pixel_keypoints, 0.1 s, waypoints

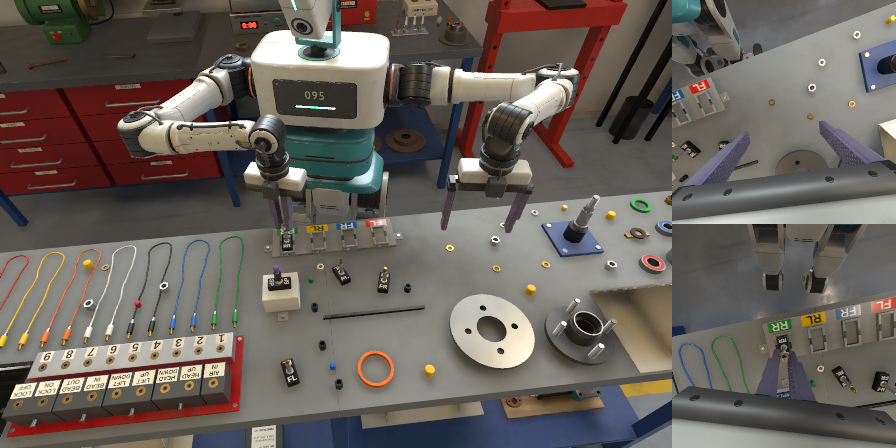R -127 0 978, 3 68 73, 97 16 -19, 15. L 311 1 886, 3 68 73, 100 4 -8, 128. Base. Camera 797, -3 -68 -73

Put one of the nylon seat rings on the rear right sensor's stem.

R442452515445505511452506514 L652438500 B500500500
